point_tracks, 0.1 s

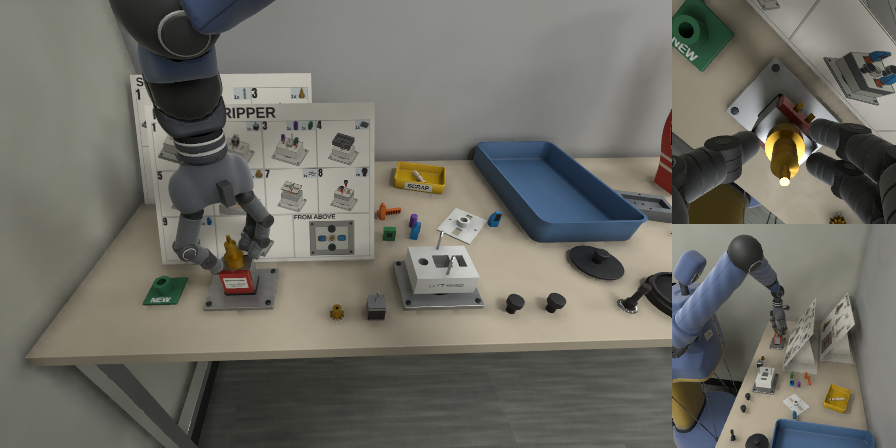R -171 47 516, -1 77 64, 73 -43 53, 39, tips 0 -31 176, 15 29 178, -15 30 178. Camera 462, 0 -77 -64
0: (213.9, 190.7, 0.439)
1: (214.5, 260.5, 0.500)
2: (246.9, 243.5, 0.531)
3: (0.000, -0.031, 0.176)
4: (0.015, 0.029, 0.178)
5: (-0.015, 0.030, 0.178)

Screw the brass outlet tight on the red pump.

0: (214.4, 190.8, 0.439)
1: (220.1, 263.7, 0.495)
2: (242.4, 240.5, 0.537)
4: (0.015, 0.030, 0.178)
